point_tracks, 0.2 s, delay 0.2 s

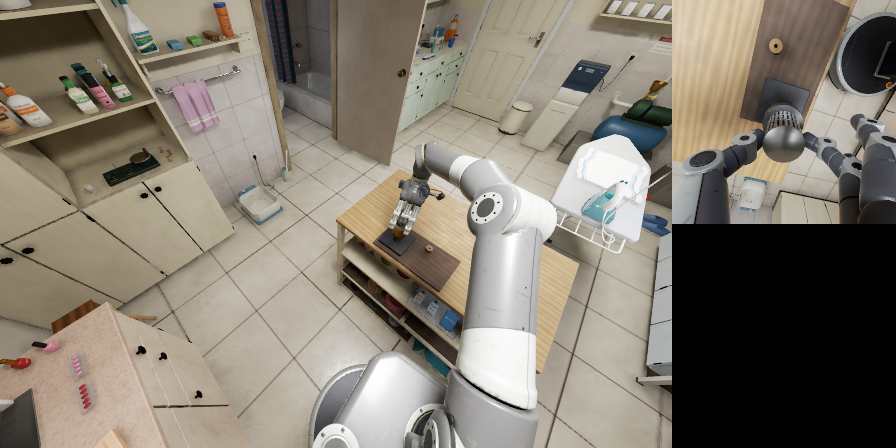R 298 -43 954, -1 64 77, -49 67 -56, 45, tips 0 -36 176, 30 95 176, 0 33 178, -30 95 176. Base. Camera 941, 0 -62 -78
0: (413.8, 191.4, 0.862)
1: (408.2, 207.8, 0.972)
2: (403.3, 217.7, 0.936)
3: (0.000, -0.036, 0.176)
4: (0.030, 0.095, 0.176)
5: (0.000, 0.033, 0.178)
6: (-0.030, 0.095, 0.176)
base: (0.000, 0.000, 0.000)

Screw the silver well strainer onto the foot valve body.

0: (413.0, 193.5, 0.871)
1: (407.0, 210.6, 0.977)
2: (403.2, 218.2, 0.949)
3: (0.000, -0.015, 0.170)
5: (0.000, 0.002, 0.167)
